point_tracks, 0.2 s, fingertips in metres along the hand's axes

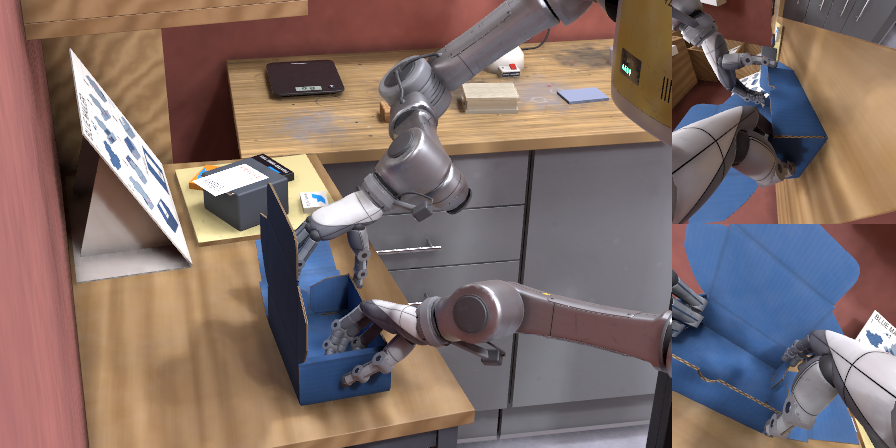R -16 87 1614, -17 89 43, -96 -5 -26, 90, tips 10 -2 134, 25 104 136, 6 105 135, -11 104 131. L 14 204 1456, -69 71 15, 39 54 -75, 5, tips 17 -40 134, 24 -59 134, 6 -63 136, -11 -66 132. Base. Camera 911, -1 -88 -47
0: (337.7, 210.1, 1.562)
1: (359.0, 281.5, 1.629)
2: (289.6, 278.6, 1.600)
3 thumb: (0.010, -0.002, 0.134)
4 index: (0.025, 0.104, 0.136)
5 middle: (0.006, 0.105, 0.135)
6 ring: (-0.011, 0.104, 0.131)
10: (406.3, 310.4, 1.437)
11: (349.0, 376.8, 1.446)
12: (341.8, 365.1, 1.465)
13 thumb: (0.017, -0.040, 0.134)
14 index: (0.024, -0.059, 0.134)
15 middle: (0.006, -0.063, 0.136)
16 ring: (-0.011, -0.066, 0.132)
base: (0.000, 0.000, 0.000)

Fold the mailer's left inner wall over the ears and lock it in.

0: (334.4, 218.4, 1.569)
1: (357.0, 287.4, 1.634)
2: (294.5, 288.2, 1.612)
3 thumb: (0.010, -0.004, 0.134)
4 index: (0.025, 0.106, 0.136)
5 middle: (0.006, 0.093, 0.138)
6 ring: (-0.011, 0.107, 0.131)
10: (399.0, 312.5, 1.431)
11: (347.1, 380.8, 1.452)
12: (341.7, 371.4, 1.467)
13 thumb: (0.020, -0.063, 0.124)
14 index: (0.023, -0.050, 0.130)
15 middle: (0.006, -0.055, 0.133)
16 ring: (-0.011, -0.061, 0.130)
